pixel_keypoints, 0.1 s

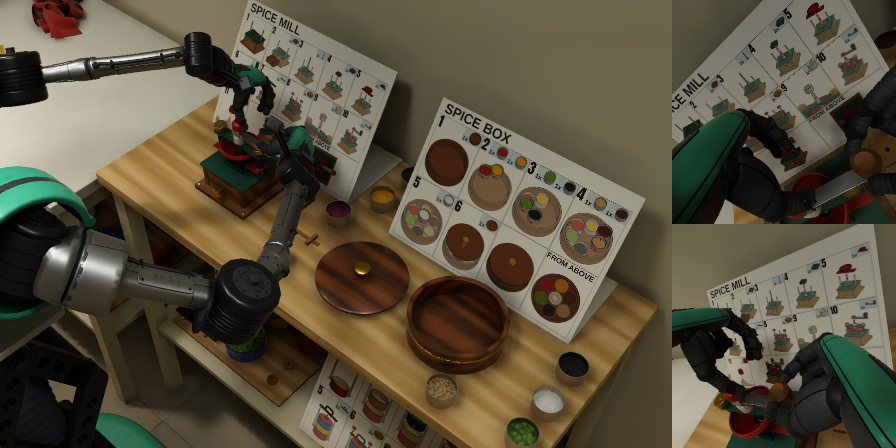R -132 -163 1608, -66 -10 74, 66 -54 52, 10, tips 16 29 124, 16 64 125, 7 45 63, -10 43 56, -22 42 51. L -168 -222 1660, 0 68 73, -66 55 -51, 48, tips 25 -12 125, 24 -75 125, 7 -75 125, -10 -40 66, -22 -39 60. Base. Camera 1231, 0 -69 -72

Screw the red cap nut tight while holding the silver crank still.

R471377500429379502437371499t500511497i501489497m500500500r500500500l500500500 L411264499402351498429324500t498503500i500500500r500500500l500500500 B500500500
